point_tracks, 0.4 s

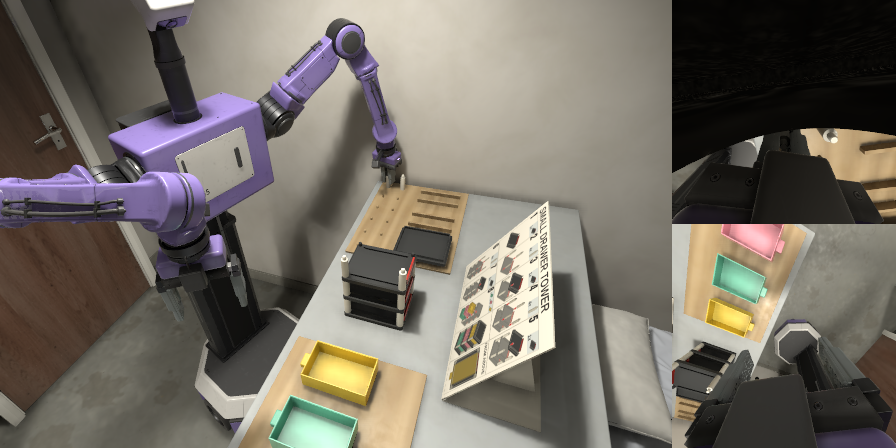R -210 133 654, 7 78 62, -97 20 -15, 94. L 198 -168 1456, 17 69 70, 76 36 -54, 16. Base. Camera 821, -7 -78 -62
0: (188.7, 249.2, 0.580)
1: (244.2, 294.4, 0.663)
2: (175.3, 310.0, 0.646)
10: (385.4, 151.7, 1.372)
11: (391.9, 179.5, 1.446)
12: (384.0, 176.7, 1.465)
base: (0.000, 0.000, 0.000)

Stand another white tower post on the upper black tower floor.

0: (188.8, 249.1, 0.580)
1: (244.3, 294.4, 0.663)
2: (175.4, 310.0, 0.646)
10: (386.5, 144.7, 1.310)
11: (391.9, 173.9, 1.386)
12: (387.6, 172.0, 1.398)
